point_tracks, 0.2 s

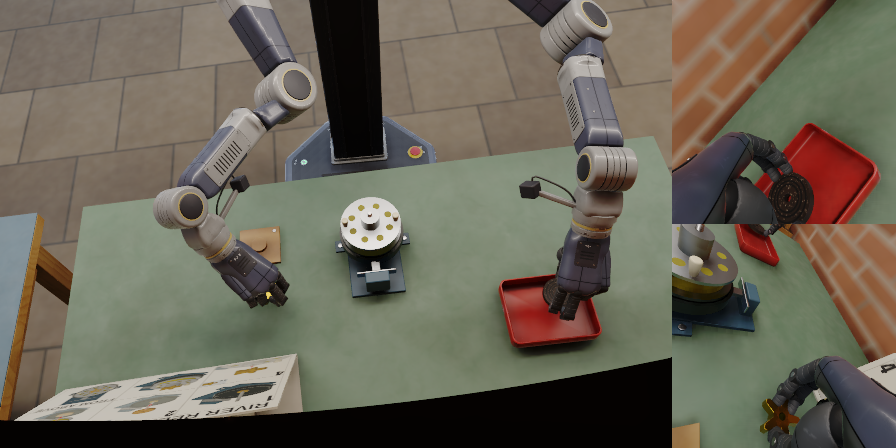R -124 119 1074, 9 50 86, 82 46 -35, 17, tips 15 33 122, 24 65 125, 6 65 124, -10 40 61, -21 40 55. L 382 115 1008, 9 49 87, 22 -86 46, 48, tips 15 -15 124, 24 -78 126, 6 -79 125, -10 -43 56, -22 -42 51. Base. Camera 1023, -9 -49 -87
0: (252.6, 259.0, 0.971)
1: (258.9, 283.3, 1.081)
2: (274.7, 293.4, 1.068)
3: (0.015, 0.033, 0.122)
4: (0.024, 0.065, 0.125)
5: (0.006, 0.065, 0.124)
6: (-0.010, 0.040, 0.061)
7: (-0.021, 0.040, 0.055)
10: (577.1, 259.6, 0.905)
11: (559.6, 272.6, 1.024)
12: (558.0, 308.8, 0.993)
13: (0.015, -0.015, 0.124)
14: (0.024, -0.078, 0.126)
15: (0.006, -0.079, 0.125)
16: (-0.010, -0.043, 0.056)
17: (-0.022, -0.042, 0.051)
base: (0.000, 0.000, 0.000)

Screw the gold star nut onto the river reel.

0: (254.5, 244.0, 0.938)
1: (264.0, 272.6, 1.045)
2: (273.8, 278.7, 1.038)
3: (0.016, 0.045, 0.119)
4: (0.022, 0.057, 0.123)
5: (0.006, 0.058, 0.122)
6: (-0.010, 0.040, 0.059)
7: (-0.021, 0.040, 0.053)
10: (577.1, 259.4, 0.904)
11: (559.5, 276.3, 1.021)
12: (558.3, 304.6, 0.996)
13: (0.016, -0.035, 0.121)
14: (0.023, -0.068, 0.124)
15: (0.006, -0.068, 0.122)
16: (-0.011, -0.042, 0.056)
